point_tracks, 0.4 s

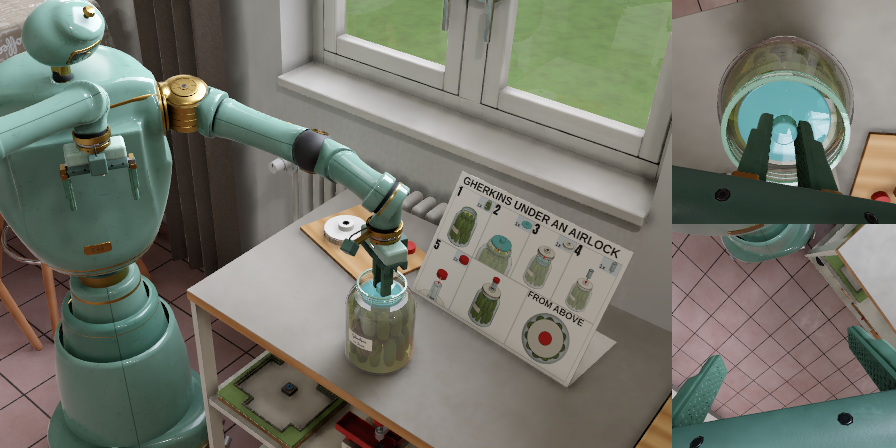R -460 -52 1565, 0 82 57, 94 -19 28, 110. L 92 122 1564, 0 82 57, -41 -52 75, 21. Base. Camera 1177, 0 -82 -57
0: (92.9, 143.9, 1.496)
1: (69.3, 202.9, 1.547)
2: (136.4, 191.1, 1.583)
10: (383.0, 235.5, 1.495)
11: (376.5, 278.9, 1.579)
12: (385.9, 290.8, 1.548)
base: (0.000, 0.000, 0.000)

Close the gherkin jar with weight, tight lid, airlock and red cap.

10: (382.7, 235.5, 1.495)
11: (374.5, 276.7, 1.584)
12: (387.3, 293.0, 1.542)
